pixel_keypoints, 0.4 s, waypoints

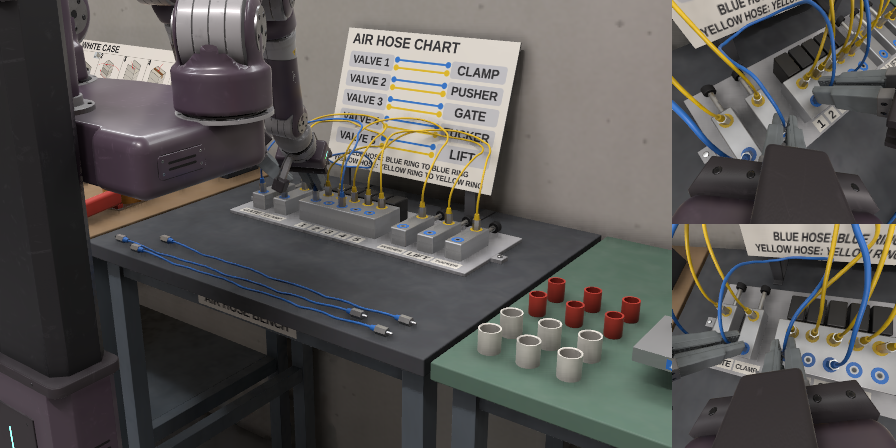R -41 -86 1780, 22 46 86, 95 9 -29, 9. L -107 -94 1827, 70 65 30, 10 33 -94, 9. Base. Camera 621, -2 -94 -34

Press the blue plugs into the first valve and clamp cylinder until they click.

R464387499468432501489435498 L405371500448434496447425503 B500500500
